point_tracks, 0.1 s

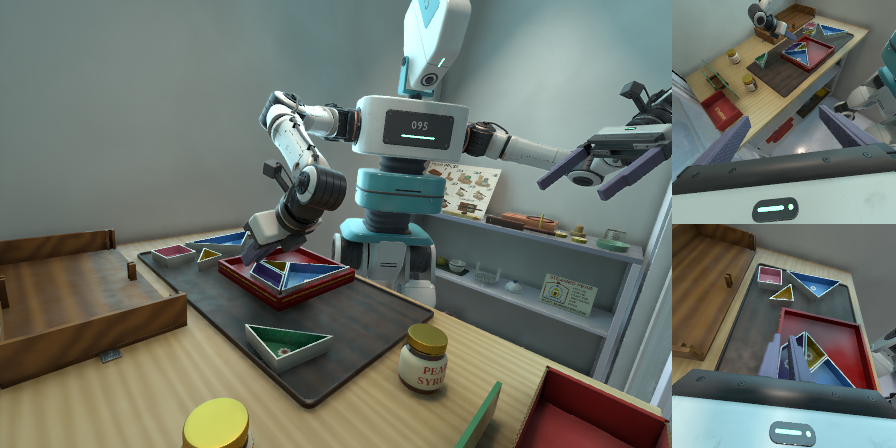R -171 68 647, -58 47 66, 66 -20 72, 15. L 465 -73 620, -79 61 2, -16 -24 96, 128. Camera 321, 9 -96 -25
0: (278.5, 229.3, 0.567)
1: (244.4, 258.7, 0.634)
2: (258.8, 254.0, 0.659)
10: (620.6, 148.1, 0.617)
11: (541.6, 181.6, 0.691)
12: (608.3, 191.0, 0.549)

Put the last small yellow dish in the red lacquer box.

0: (268.2, 220.8, 0.603)
1: (234.0, 249.6, 0.665)
2: (247.7, 245.8, 0.691)
10: (620.2, 147.9, 0.617)
11: (541.3, 181.4, 0.691)
12: (608.0, 190.8, 0.549)
